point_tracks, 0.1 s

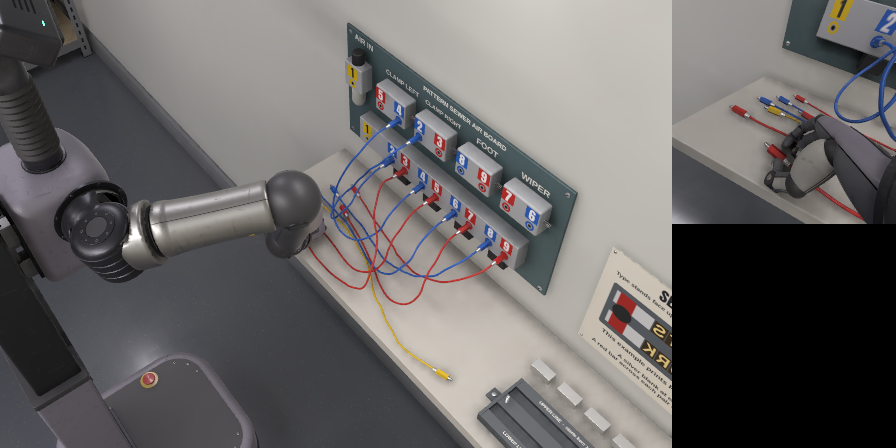R -76 11 1631, -28 21 94, 81 -47 35, 10, tips 14 23 90, 14 55 92, 6 37 62, -9 34 55. Base. Camera 1269, -4 -63 -77
0: (313.8, 216.0, 1.519)
1: (293.7, 231.7, 1.626)
2: (305.3, 225.0, 1.637)
3: (0.014, 0.023, 0.090)
4: (0.014, 0.055, 0.092)
5: (0.006, 0.037, 0.062)
6: (-0.009, 0.034, 0.055)
base: (0.000, 0.000, 0.000)

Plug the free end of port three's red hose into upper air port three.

0: (313.6, 217.6, 1.524)
1: (293.7, 233.0, 1.631)
2: (305.2, 226.4, 1.641)
3: (0.013, 0.023, 0.090)
4: (0.014, 0.056, 0.092)
